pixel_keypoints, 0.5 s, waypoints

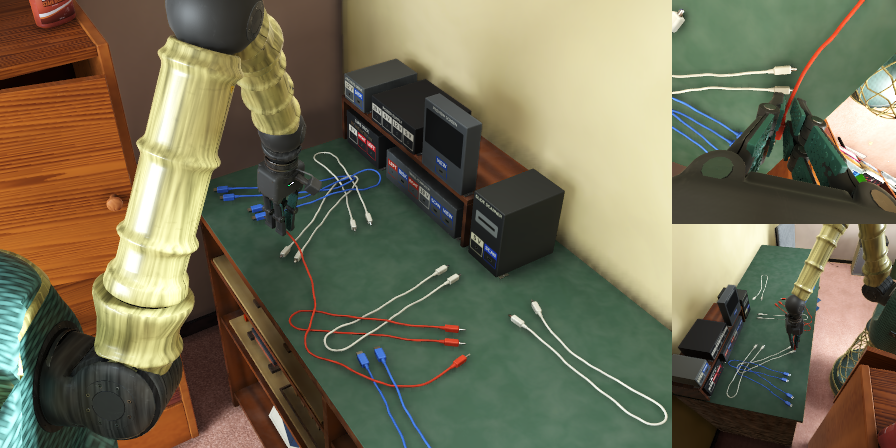R -114 -7 1541, -7 72 69, -68 47 -56, 10. Base. Camera 1862, -3 -78 -62

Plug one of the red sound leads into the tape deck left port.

R456364536462430532453433540
